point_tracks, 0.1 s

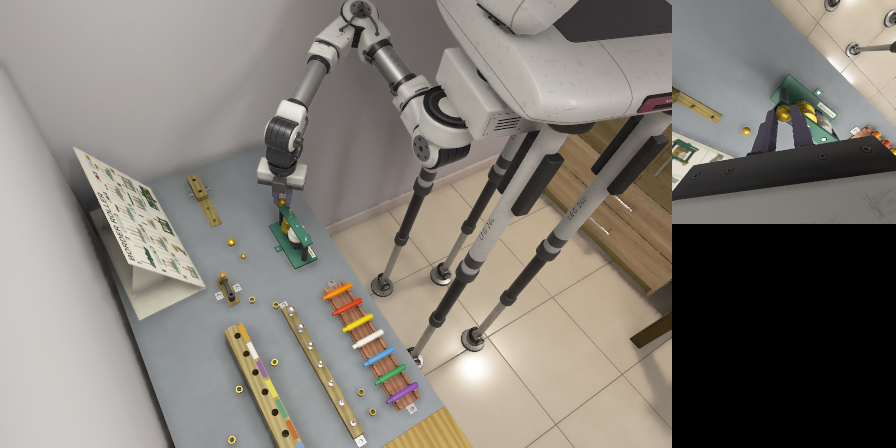R -136 -62 1194, -9 58 81, 99 17 -1, 20. Base. Camera 1056, 10 -58 -81
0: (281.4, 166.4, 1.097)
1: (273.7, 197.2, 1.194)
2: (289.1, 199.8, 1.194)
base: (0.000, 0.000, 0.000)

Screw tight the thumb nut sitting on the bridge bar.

0: (281.0, 166.5, 1.097)
1: (270.5, 196.7, 1.194)
2: (291.6, 200.6, 1.193)
